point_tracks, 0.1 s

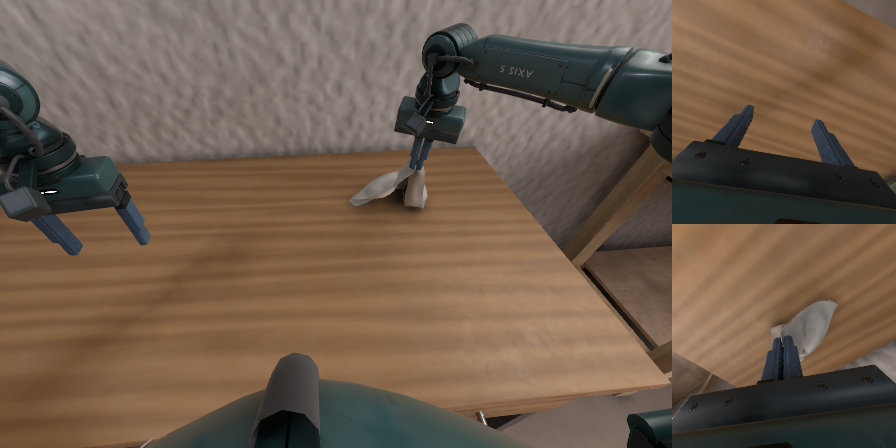R 165 -126 596, -1 62 79, -94 -27 20, 3. L -329 23 423, 0 71 70, -98 15 -15, 81. Base. Head -7 45. Camera 1297, 0 -71 -70
0: (432.1, 106.3, 0.501)
1: (421.7, 162.4, 0.594)
2: (410.5, 159.9, 0.598)
10: (50.1, 169.0, 0.339)
11: (67.4, 244.7, 0.415)
12: (144.6, 233.7, 0.430)
base: (0.000, 0.000, 0.000)
head: (-0.119, 0.781)

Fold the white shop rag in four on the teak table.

0: (434.1, 81.1, 0.469)
1: (423.4, 144.9, 0.560)
2: (410.3, 142.1, 0.565)
